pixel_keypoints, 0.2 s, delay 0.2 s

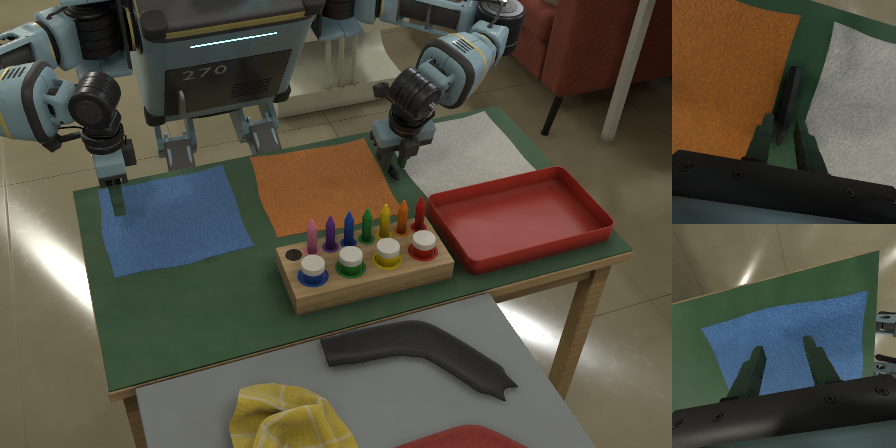R -390 -44 1396, -1 75 67, -34 -63 70, 46. L 114 -122 1553, -12 52 85, 94 -22 27, 26. Base. Camera 1731, 1 -75 -67

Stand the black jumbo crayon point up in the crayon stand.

R270380500 L568358505 B500500500
